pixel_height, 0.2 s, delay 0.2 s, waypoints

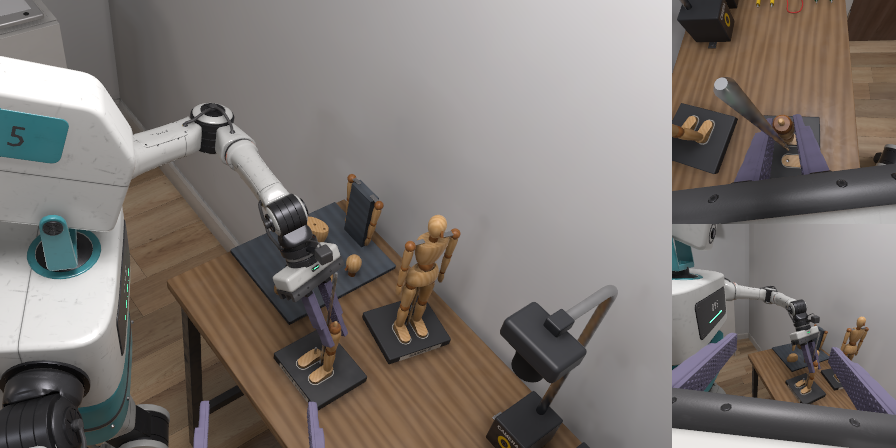R -1 902 498, -7 21 98, 100 3 7, 128. L 128 1192 832, 41 82 -38, -68 0 -73, 26. Base. Camera 1346, 8 73 68, 99 -11 0

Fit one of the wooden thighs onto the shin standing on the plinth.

R258413443 L333334153500500500514 B499499500
